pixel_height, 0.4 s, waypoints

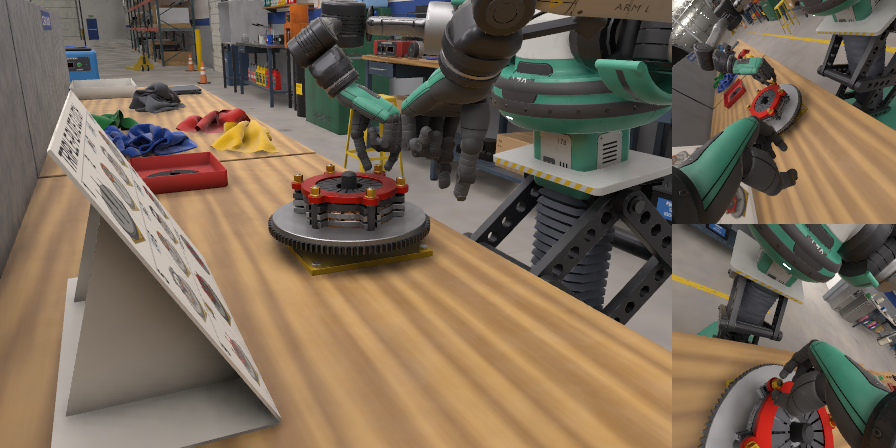R 69 219 954, 1 100 -1, 99 -1 -14, 9, tips 15 29 124, 15 64 125, 7 43 74, -10 40 66, -21 39 59. L 128 166 623, 0 100 0, 22 0 -97, 18, tips 15 -24 124, 15 -70 125, 6 -43 74, -10 -40 66, -22 -39 60. Base. Camera 342, 0 32 95, 100 1 0

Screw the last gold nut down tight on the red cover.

R379162122500400500499t500500500i500500500m500500500r500501500l501500499 L452181176500500500501t500500500i500501500m500500500r500500499l500500500 B500500500
